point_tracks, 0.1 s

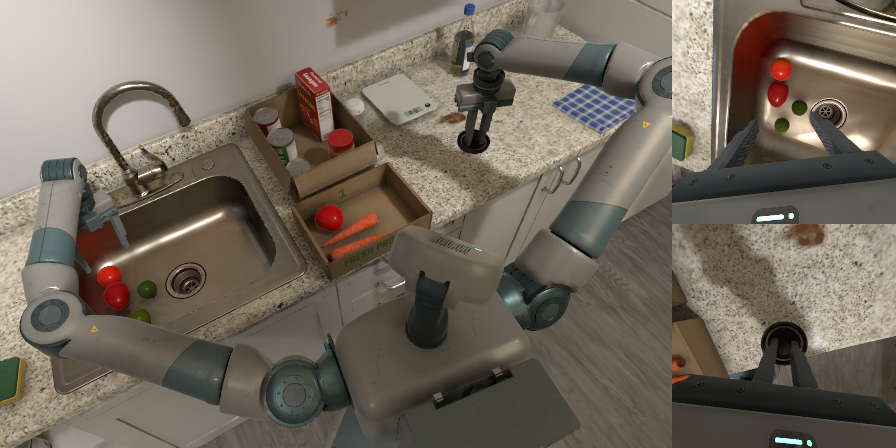R 367 -225 1163, 8 58 81, 99 -13 -1, 22. L -588 78 1122, -2 71 71, 62 -54 56, 96. Base. Camera 1113, -8 -59 -81
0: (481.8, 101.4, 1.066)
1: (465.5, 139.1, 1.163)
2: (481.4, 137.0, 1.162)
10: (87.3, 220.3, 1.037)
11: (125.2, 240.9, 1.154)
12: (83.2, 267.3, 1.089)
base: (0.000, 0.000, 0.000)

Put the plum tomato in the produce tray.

0: (481.7, 101.3, 1.066)
1: (469.5, 138.5, 1.163)
2: (477.2, 137.5, 1.162)
10: (82.7, 234.6, 1.076)
11: (118.8, 253.6, 1.193)
12: (78.2, 279.9, 1.125)
